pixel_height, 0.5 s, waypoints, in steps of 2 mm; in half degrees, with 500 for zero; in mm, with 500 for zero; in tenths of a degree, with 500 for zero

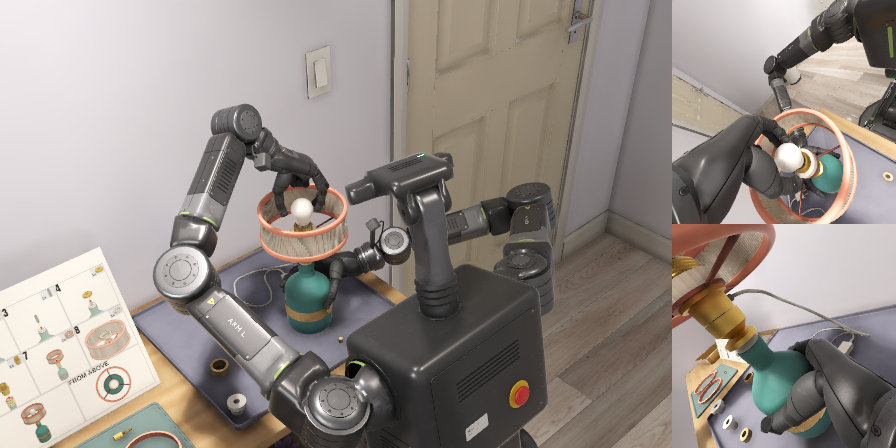R -102 1075 1252, -55 34 -77, -82 -1 58, 95, tips 15 -10 123, 21 104 124, 4 98 126, -13 99 122, -28 106 100. L -99 855 1257, 0 100 0, -94 0 -34, 52, tips 15 -12 124, 24 -79 125, 6 -78 125, -9 -40 60, -21 -40 54. Base. Camera 1910, -2 58 81, 100 3 0

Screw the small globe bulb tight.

R304293418500500500485t500503500i500497501m500494500r500497500 L299205528500440500501t500500500i500499500m500498500r500501504l500500504 B500500500
